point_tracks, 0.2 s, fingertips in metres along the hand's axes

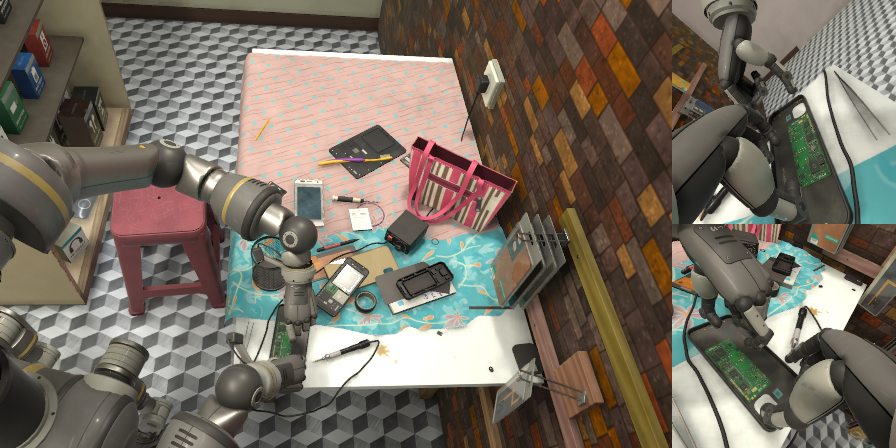R -104 271 1011, -25 23 94, 95 -13 29, 31, tips 13 16 104, 13 84 106, 5 36 63, -8 33 56, -18 33 50. L -90 208 1070, -10 64 77, -11 -77 63, 24, tips 13 -14 90, 13 -65 91, 5 -36 63, -8 -34 56, -18 -33 50. Camera 1022, 10 -58 -81
0: (291.6, 365.4, 0.899)
1: (267.4, 366.7, 1.004)
2: (293.6, 361.2, 1.019)
3 thumb: (0.013, 0.016, 0.104)
4 index: (0.013, 0.084, 0.106)
5 middle: (0.005, 0.036, 0.063)
6 ring: (-0.008, 0.033, 0.056)
7 little: (-0.018, 0.033, 0.050)
10: (292.8, 294.0, 0.978)
11: (290.1, 315.9, 1.084)
12: (291.4, 335.3, 1.056)
13 thumb: (0.013, -0.014, 0.090)
14 index: (0.013, -0.065, 0.091)
15 middle: (0.005, -0.036, 0.063)
16 ring: (-0.008, -0.034, 0.056)
17 little: (-0.018, -0.033, 0.050)

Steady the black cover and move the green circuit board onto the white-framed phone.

0: (291.6, 365.4, 0.898)
1: (268.2, 366.5, 1.004)
2: (293.0, 361.4, 1.018)
3 thumb: (0.013, 0.018, 0.104)
4 index: (0.013, 0.082, 0.106)
6 ring: (-0.009, 0.033, 0.056)
10: (292.8, 293.9, 0.978)
11: (290.1, 315.6, 1.084)
12: (291.4, 335.3, 1.056)
17 little: (-0.018, -0.034, 0.050)
